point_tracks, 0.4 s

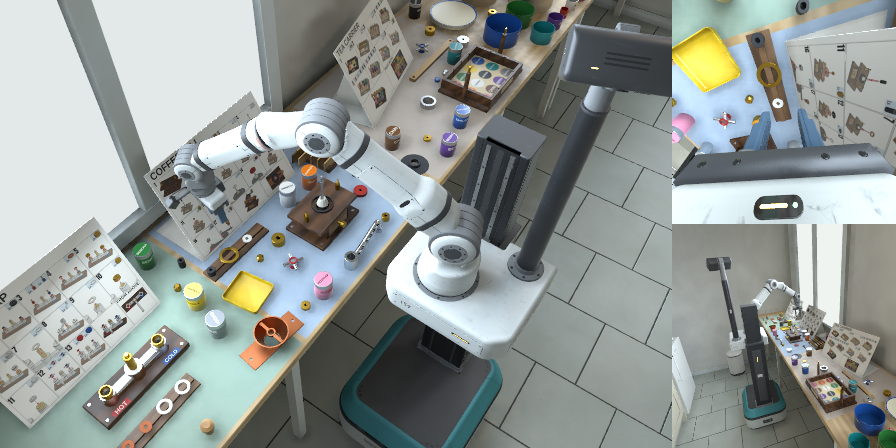R -315 -27 1606, 12 52 84, -70 -56 44, 36. Base. Camera 1410, 0 -62 -78
0: (203.1, 186.9, 1.505)
1: (223.0, 218.7, 1.594)
2: (210.2, 207.0, 1.619)
base: (0.000, 0.000, 0.000)

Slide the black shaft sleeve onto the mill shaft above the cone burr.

0: (172.3, 202.0, 1.511)
1: (189.9, 235.5, 1.596)
2: (175.7, 225.1, 1.618)
